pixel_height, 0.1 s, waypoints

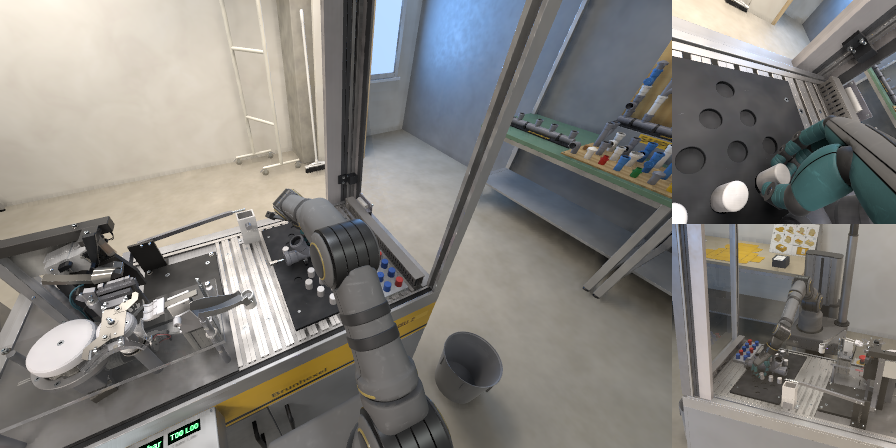R -81 597 621, -3 99 -10, 49 11 86, 15, tips 13 26 104, 18 54 105, 3 54 105. Base. Camera 619, 0 65 76, 100 0 0

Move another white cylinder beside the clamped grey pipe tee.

R309240019504501497486t500504499i500496499m500500500 B500500500
